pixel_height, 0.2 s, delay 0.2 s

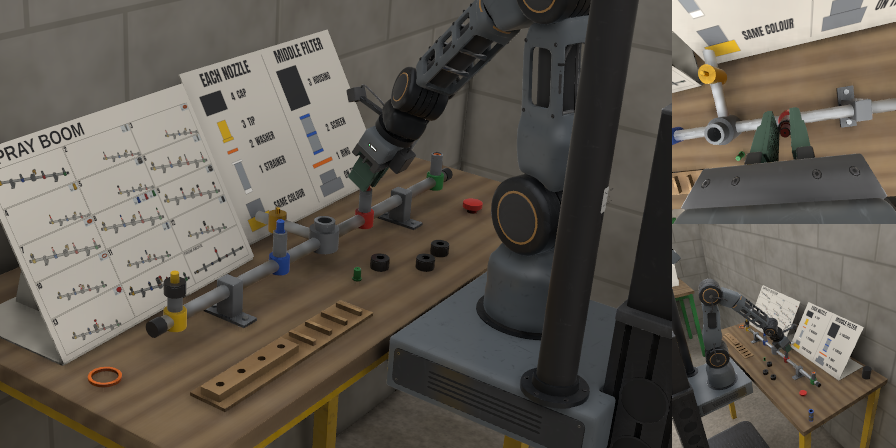R 84 681 1726, -40 87 29, 59 0 81, 17. Base. Camera 798, 2 41 91, 100 -5 0

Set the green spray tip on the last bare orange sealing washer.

R364168132500500500513 B500500500
